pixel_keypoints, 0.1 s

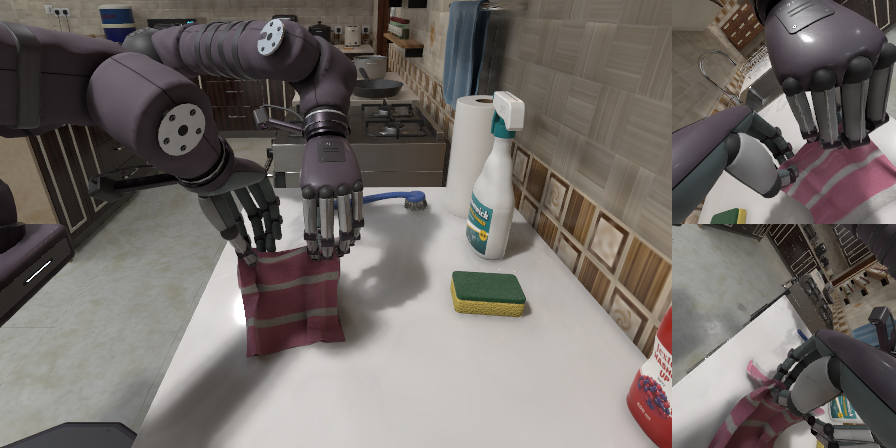R -114 38 555, 27 83 49, -6 -50 87, 0, tips 15 34 140, 21 49 141, 3 45 142, -13 43 136, -27 45 121. L -22 36 559, 2 93 36, -6 -36 93, 0, tips 16 -29 139, 21 -43 141, 5 -41 140, -12 -42 136, -27 -45 121. Camera 1306, -1 -88 -47

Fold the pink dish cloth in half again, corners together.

R372399382413539394414526397t501518494i499491496m501492496r500500500l500500500 L486381427489527400490533394t503469488i497518490m500509495r500500500l500499500
